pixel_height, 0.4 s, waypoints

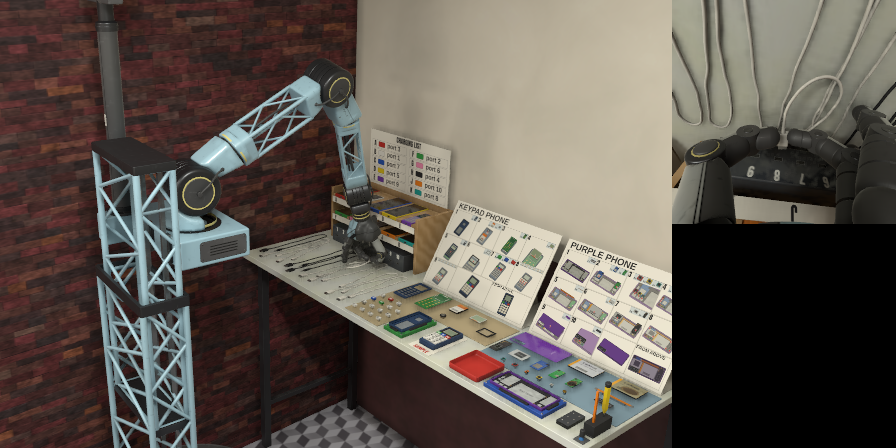R 134 1035 2482, 19 97 17, -73 3 68, 8, tips 0 -17 157, 30 97 175, 0 14 160, -30 101 174. Camera 1063, 0 34 94, 100 -1 0

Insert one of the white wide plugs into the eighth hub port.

R370260026500502499492t500510495i500497501m500484490r500500500
